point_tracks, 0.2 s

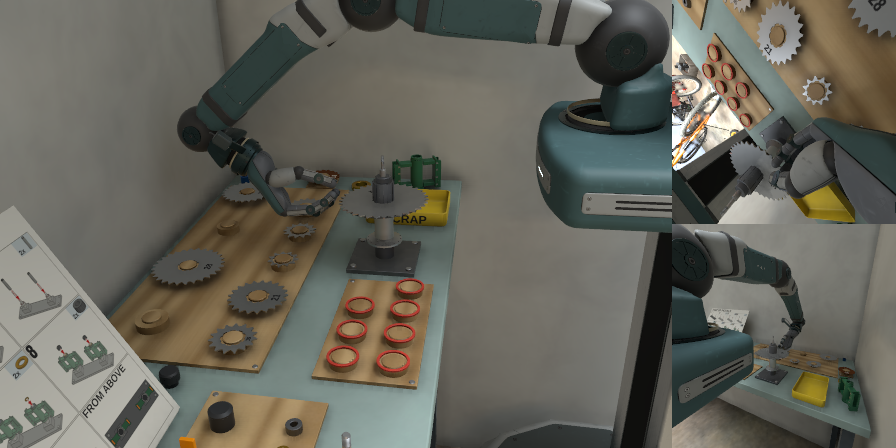R -10 -55 1066, 98 -5 -17, 10 95 29, 3, tips 15 36 124, 23 54 123, 5 54 126. Base. Camera 533, -5 -90 -44
0: (257.3, 193.7, 1.087)
1: (327.9, 182.4, 1.063)
2: (329.4, 196.2, 1.069)
3: (0.015, 0.036, 0.124)
4: (0.023, 0.054, 0.123)
5: (0.005, 0.054, 0.126)
base: (0.000, 0.000, 0.000)

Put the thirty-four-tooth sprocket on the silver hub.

0: (251.4, 181.4, 1.080)
1: (322.3, 169.8, 1.056)
2: (323.9, 184.0, 1.062)
4: (0.023, 0.055, 0.124)
5: (0.005, 0.056, 0.125)
